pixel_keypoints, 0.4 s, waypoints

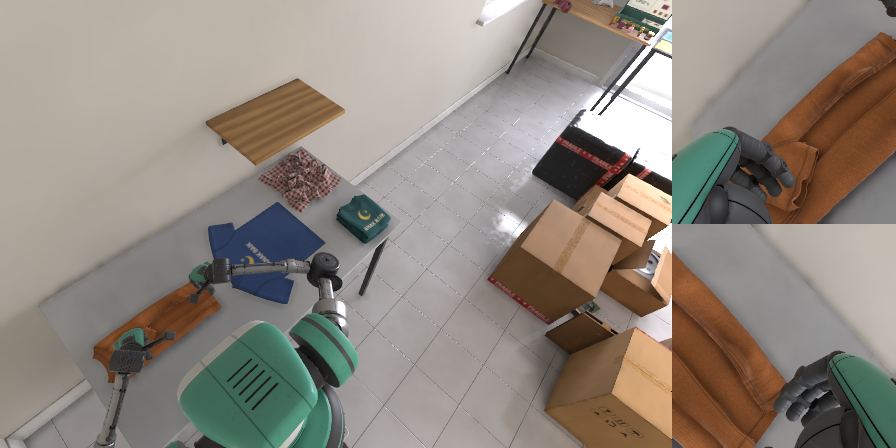R -444 221 1183, -7 62 78, -86 -43 26, 31, tips 15 24 124, 21 70 125, 4 70 125, -12 70 121, -28 73 110. L -569 377 1045, -8 62 78, 59 66 -46, 32, tips 15 -24 124, 21 -70 125, 4 -70 125, -12 -70 122, -27 -72 109. Base. Camera 1225, 11 -58 -80

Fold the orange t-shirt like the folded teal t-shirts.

R366574495382601504364597490t500500500i500501501m500501501r500500500l500499500 L306627537318659537319639536t500499499i500501500r500499500l500500500 B500500500
